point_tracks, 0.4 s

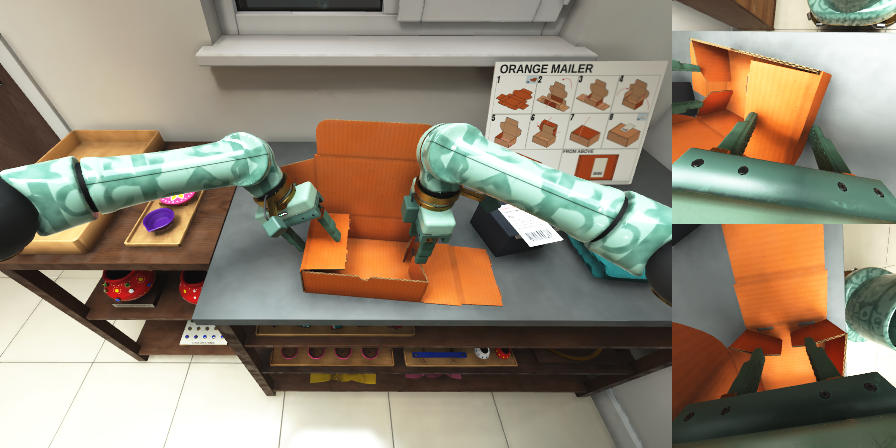R 158 38 567, 0 66 75, 0 75 -66, 56. L -36 31 581, 48 62 62, -87 27 41, 71. Base. Head 2 48. Camera 1291, 0 -67 -74
0: (432.7, 197.4, 0.477)
1: (413.7, 227.8, 0.592)
2: (420.9, 259.2, 0.542)
10: (280.1, 198.0, 0.506)
11: (297.4, 244.3, 0.600)
12: (336.8, 232.9, 0.562)
base: (0.000, 0.000, 0.000)
head: (0.035, 0.839)

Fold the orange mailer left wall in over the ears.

0: (431.8, 201.2, 0.486)
1: (413.5, 230.7, 0.601)
2: (420.7, 262.2, 0.549)
10: (297.3, 210.7, 0.516)
11: (298.5, 248.8, 0.615)
12: (329.4, 247.6, 0.602)
